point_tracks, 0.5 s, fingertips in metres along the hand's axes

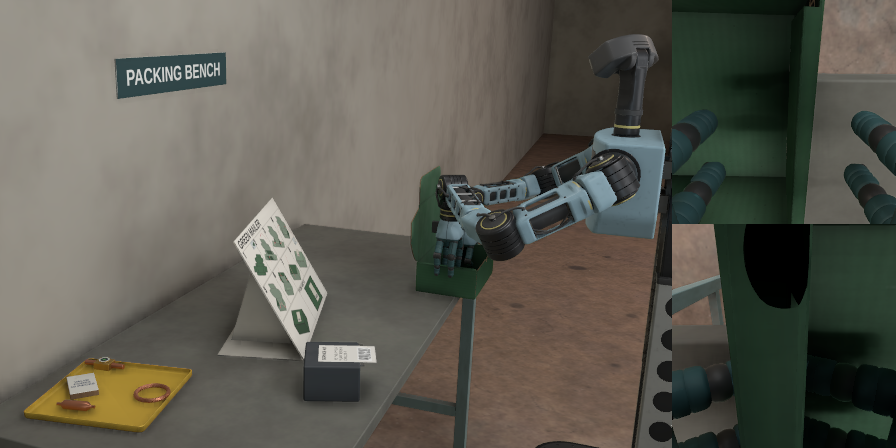R 388 135 2267, -2 96 27, -37 24 -90, 3, tips 19 -11 106, 19 9 105, -19 8 105, -19 -11 105. L 304 116 2042, -2 97 25, -36 23 -90, 78, tips 19 47 131, 19 -47 131, -19 -46 132, -19 47 131. Base. Camera 1493, 2 -97 -26
0: (466.1, 229.4, 2.235)
1: (464.4, 266.5, 2.277)
2: (462.8, 268.8, 2.256)
3 thumb: (0.019, -0.011, 0.106)
4 index: (0.019, 0.009, 0.105)
5 middle: (-0.019, 0.008, 0.105)
6 ring: (-0.019, -0.011, 0.105)
10: (449.5, 222.8, 2.011)
11: (442.7, 270.6, 1.997)
12: (450.8, 260.6, 2.086)
13 thumb: (0.019, 0.047, 0.131)
14 index: (0.019, -0.047, 0.131)
15 middle: (-0.019, -0.046, 0.132)
16 ring: (-0.019, 0.047, 0.131)
base: (0.000, 0.000, 0.000)

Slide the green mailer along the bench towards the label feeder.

0: (466.1, 230.4, 2.235)
1: (464.6, 267.6, 2.275)
2: (463.3, 269.6, 2.257)
3 thumb: (0.019, -0.004, 0.100)
4 index: (0.019, -0.002, 0.096)
5 middle: (-0.019, -0.002, 0.097)
6 ring: (-0.019, 0.003, 0.096)
10: (449.5, 223.0, 2.011)
11: (442.7, 270.8, 1.997)
12: (450.8, 260.7, 2.086)
base: (0.006, 0.034, -0.004)
